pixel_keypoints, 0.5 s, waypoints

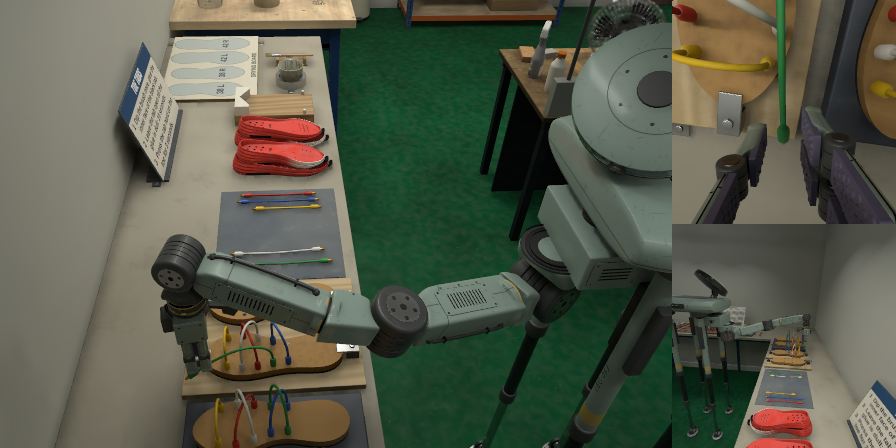R -255 245 1102, -3 75 66, 23 65 -72, 26. Base. Camera 1027, 3 -75 -66

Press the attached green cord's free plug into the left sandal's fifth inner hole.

R356647518361693516364723517 B500500500
